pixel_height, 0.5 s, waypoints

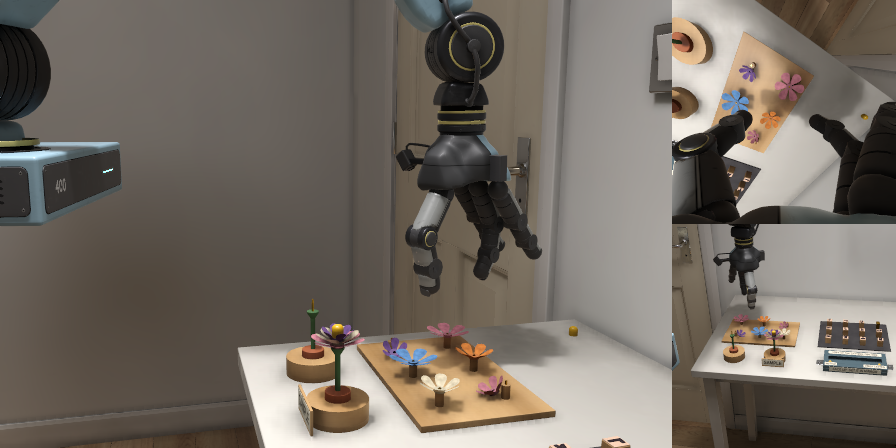R 160 204 838, 2 100 2, 76 -3 65, 78, tips 0 -56 176, 30 122 160, 0 46 178, -30 122 160. Camera 329, 0 17 99, 100 0 0

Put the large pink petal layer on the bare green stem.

R456286096500512499483t500509500i500503497m500499500r500503497
